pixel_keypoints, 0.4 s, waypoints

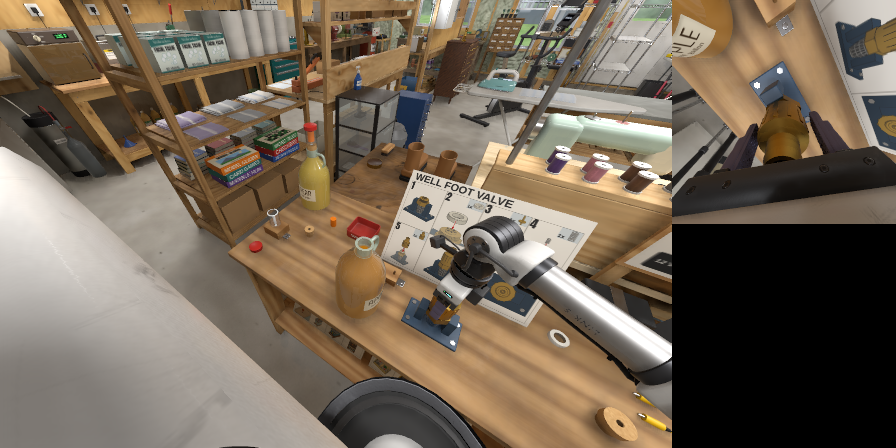R 256 186 524, 0 72 70, 78 -43 45, 69. Base. Camera 612, 0 -72 -70

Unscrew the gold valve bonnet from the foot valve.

R628574499588612549628622452 B500500500
